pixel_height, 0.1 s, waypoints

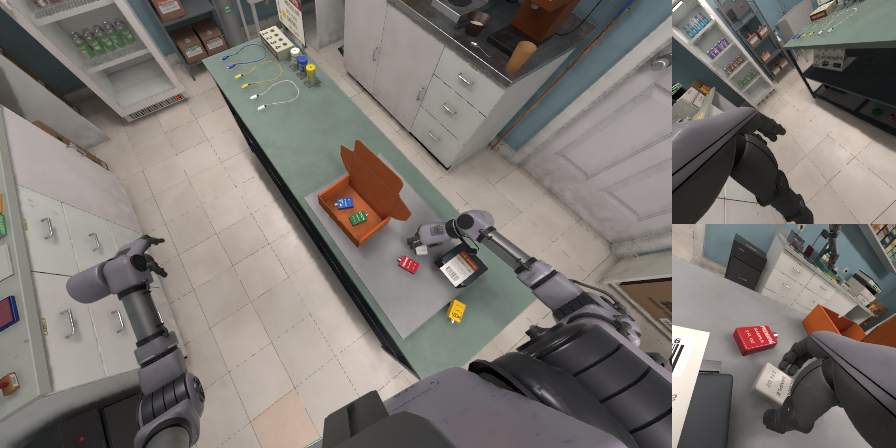R 330 833 235, -1 100 -1, -100 -1 -3, 58, tips 15 10 124, 24 83 125, 5 83 125, -11 40 66, -27 37 60. L -566 712 161, 0 100 0, 41 0 -91, 96, tips 15 12 123, 26 -105 124, 5 -106 125, -16 -106 122, -40 -102 103. Base. Camera 869, 0 93 36, 100 0 0

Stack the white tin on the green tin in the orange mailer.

R420245030500500500477t500513500i499490500m500489500r500501499l500500500 L160256157 B500500500
